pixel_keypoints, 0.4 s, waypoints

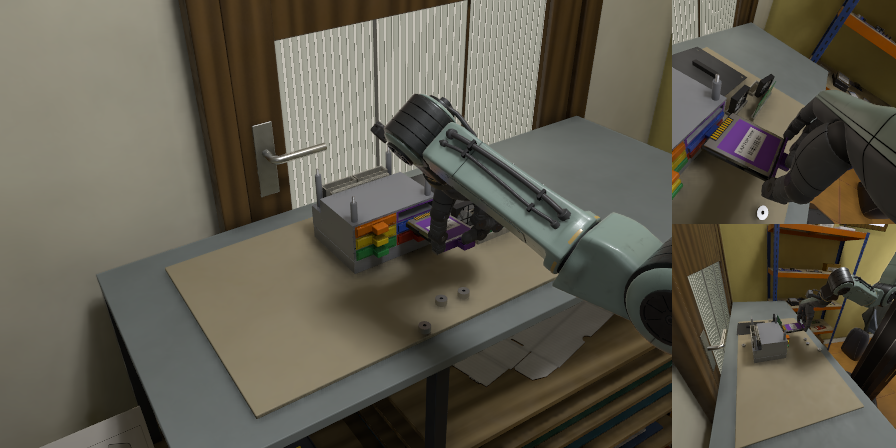R 194 15 986, -2 77 64, 86 -31 40, 46, tips 19 12 149, 19 100 150, 6 53 137, -13 50 69. Base. Camera 654, -6 -85 -53

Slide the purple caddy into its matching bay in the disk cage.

R638420498609519507635503501t502536494i504466494m500501501r500500500 B500500500
